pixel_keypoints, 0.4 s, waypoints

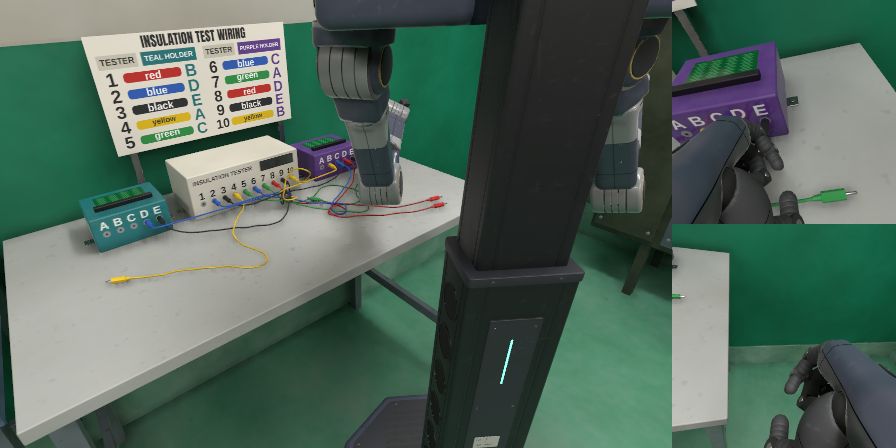R 565 -223 1111, -37 83 41, -14 -49 86, 12, tips 17 28 106, 17 66 108, 6 43 74, -10 40 66, -21 39 59. L 134 -203 1307, 29 64 71, 79 26 -55, 12, tips 18 -28 106, 17 -66 108, 6 -44 75, -10 -40 66, -21 -39 60. Base. Camera 532, -3 -87 -50

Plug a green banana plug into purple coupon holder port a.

R728316500707382497698375503t499499500i500500500m500500499r500500499l500500500 L534374521549420513540415520t499500500i500500500m500501501r500500500l501500500 B500500500
